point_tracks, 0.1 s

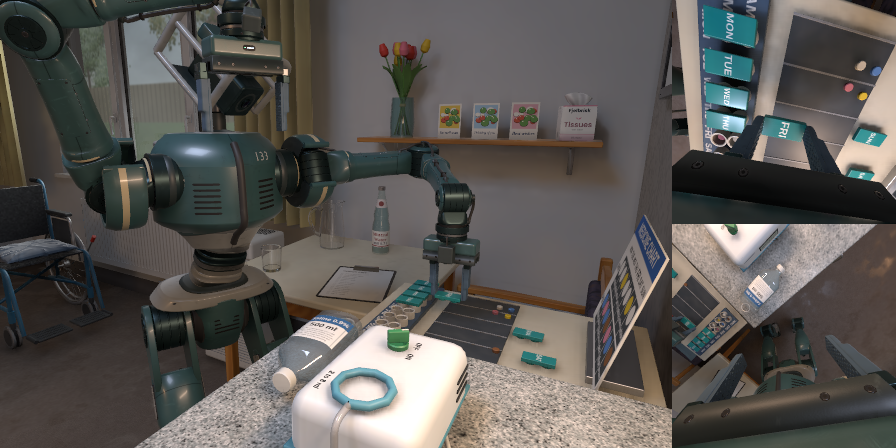R -138 -155 675, 0 97 23, -83 13 -54, 110. L 248 149 961, 1 98 22, 86 10 -49, 55. Base. Camera 1287, 0 -97 -23
0: (241.4, 39.5, 0.648)
1: (283.0, 122.6, 0.711)
2: (203.4, 122.8, 0.640)
10: (450.6, 237.9, 0.935)
11: (465.4, 293.9, 0.942)
12: (431.5, 287.9, 0.979)
base: (0.000, 0.000, 0.000)

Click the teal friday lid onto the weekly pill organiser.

0: (241.4, 39.6, 0.648)
1: (283.0, 122.6, 0.710)
2: (203.4, 122.9, 0.640)
10: (426.9, 239.5, 0.930)
11: (439.1, 295.4, 0.941)
12: (410.8, 290.0, 0.972)
